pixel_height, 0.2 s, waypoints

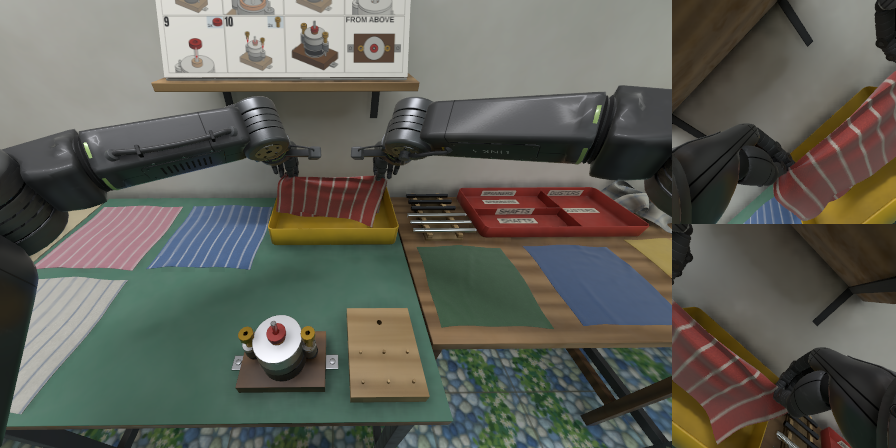R 98 288 502, 0 98 20, 0 -20 98, 0, tips 15 42 102, 18 52 104, 5 45 105, -11 45 102, -23 47 92. L -99 287 500, 0 98 20, 1 20 -98, 0, tips 10 -49 100, 20 -46 106, 3 -61 105, -11 -48 102, -23 -49 92. Base. Head 0 40. Camera 473, 0 65 76, 100 0 0

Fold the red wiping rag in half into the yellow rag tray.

R378185159502500500500t501520488i499490496m500491496l500500500 L292185159502500500500t507483490i496518492m500506498r500500500l500500500 B500500500 E500500
